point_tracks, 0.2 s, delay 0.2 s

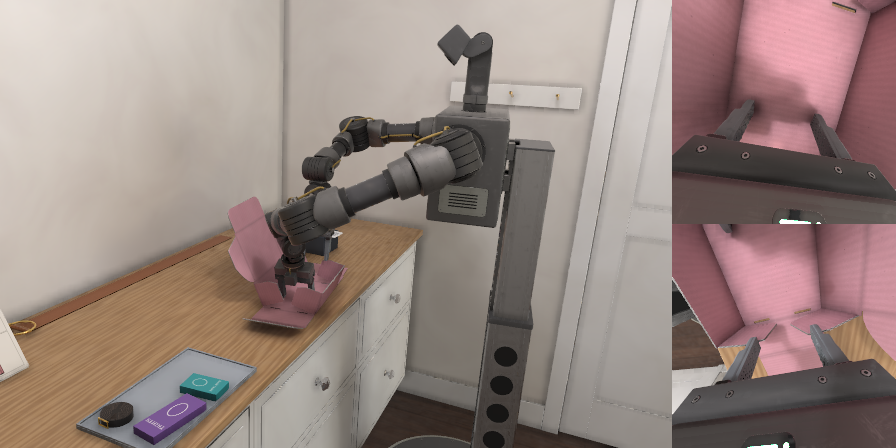R -70 101 1811, -7 96 28, -96 -14 25, 71. L -118 218 1690, 5 81 58, 96 12 -25, 80. Base. Camera 708, 4 -96 -28
0: (315.9, 218.8, 1.777)
1: (326.8, 255.9, 1.799)
2: (300.7, 251.6, 1.822)
10: (292.9, 263.9, 1.620)
11: (312.1, 296.4, 1.678)
12: (281.3, 291.6, 1.702)
base: (0.000, 0.000, 0.000)

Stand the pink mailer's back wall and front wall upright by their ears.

0: (312.8, 227.2, 1.771)
1: (316.5, 262.9, 1.800)
2: (307.0, 261.6, 1.809)
10: (292.9, 267.3, 1.624)
11: (312.0, 299.7, 1.681)
12: (281.3, 294.8, 1.706)
base: (0.000, 0.000, 0.001)
